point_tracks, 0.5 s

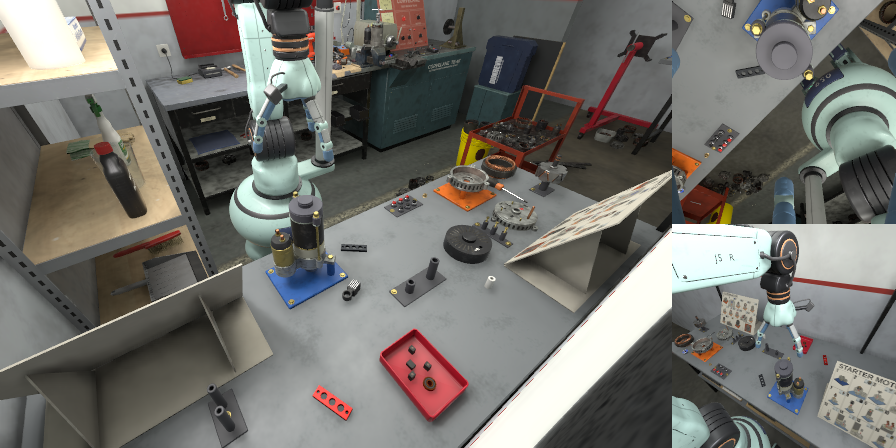R -73 -165 596, 1 77 64, -71 -44 54, 142, tips 0 -82 147, 71 41 147, -71 41 147. Base. Camera 658, -1 -76 -65
0: (292.4, 74.7, 0.519)
1: (326.9, 152.9, 0.552)
2: (274.1, 128.9, 0.640)
3: (0.000, -0.082, 0.147)
4: (0.071, 0.041, 0.147)
5: (-0.071, 0.041, 0.147)
base: (0.000, 0.000, 0.000)

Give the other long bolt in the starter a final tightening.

done
